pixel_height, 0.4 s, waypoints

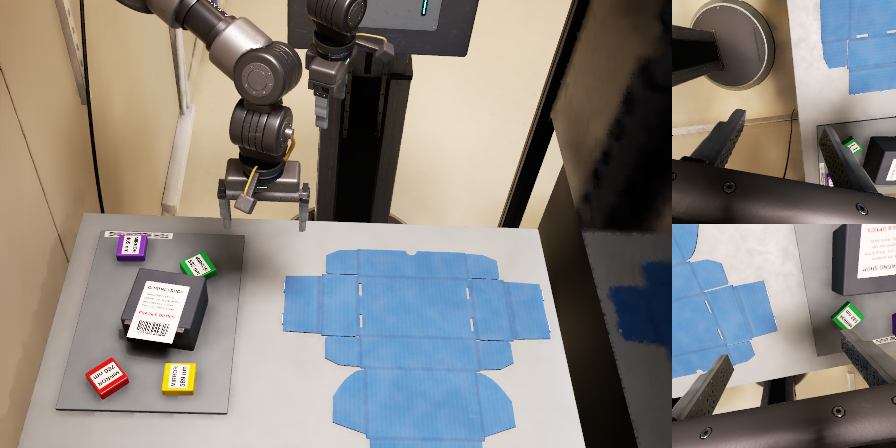R -64 961 814, 1 100 0, -100 1 1, 110. L 39 910 1043, 0 100 0, -35 0 -94, 76. Base. Camera 1191, 4 76 65, 100 -5 0

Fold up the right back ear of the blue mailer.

R264218232500500500500 L330104282500500500500 B567498472
